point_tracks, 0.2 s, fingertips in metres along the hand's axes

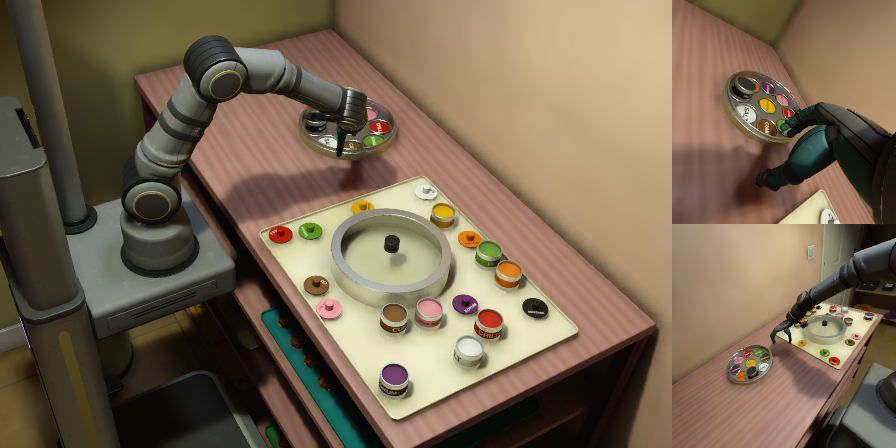R 20 -181 1739, -15 64 76, 33 -69 65, 62, tips 12 2 105, 18 77 105, 3 76 105. Base. Camera 1141, 5 -74 -67
0: (353.3, 98.4, 1.648)
1: (337.9, 151.7, 1.712)
2: (350.1, 128.4, 1.765)
3 thumb: (0.012, 0.002, 0.105)
4 index: (0.018, 0.077, 0.105)
5 middle: (0.003, 0.076, 0.105)
base: (0.000, 0.000, 0.000)

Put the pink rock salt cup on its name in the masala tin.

0: (363.6, 115.5, 1.605)
1: (348.3, 169.7, 1.670)
2: (360.9, 144.9, 1.722)
3 thumb: (0.012, 0.002, 0.104)
5 middle: (0.003, 0.077, 0.105)
